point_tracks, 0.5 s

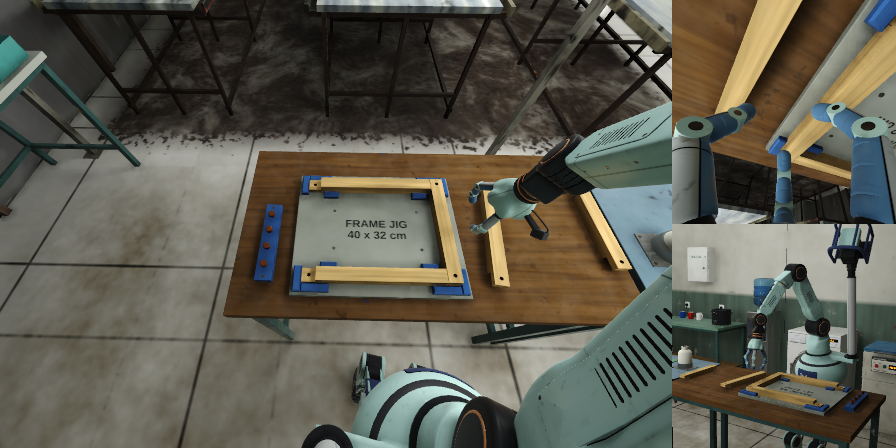R 374 -25 661, -4 28 96, -99 -10 -2, 69, tips 0 -43 147, 37 21 146, -37 21 146. Base. Camera 669, 0 -48 -88
0: (515.6, 195.3, 0.546)
1: (499.3, 215.0, 0.662)
2: (464.7, 211.3, 0.661)
3: (0.000, -0.043, 0.147)
4: (0.037, 0.021, 0.146)
5: (-0.037, 0.021, 0.146)
base: (0.000, 0.000, 0.000)

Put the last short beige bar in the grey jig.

0: (530.5, 203.2, 0.571)
1: (516.7, 221.5, 0.683)
2: (481.6, 216.6, 0.690)
5: (-0.037, 0.022, 0.146)
